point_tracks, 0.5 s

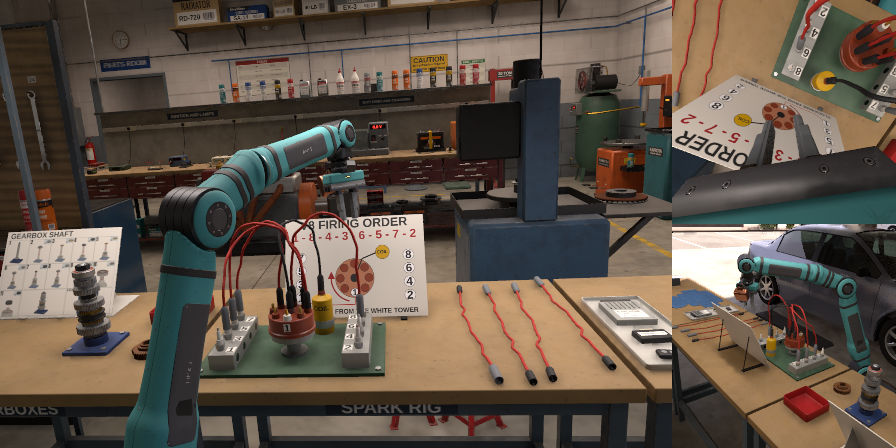R 36 -25 1433, 15 99 7, -86 17 -47, 27. Base. Camera 598, -7 -97 -22
0: (341.6, 171.9, 1.425)
1: (355.0, 212.9, 1.444)
2: (340.8, 215.5, 1.422)
base: (0.000, 0.000, 0.000)

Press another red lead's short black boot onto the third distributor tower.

0: (340.8, 171.6, 1.424)
1: (354.3, 212.6, 1.444)
2: (340.1, 215.3, 1.422)
base: (0.002, -0.009, 0.000)
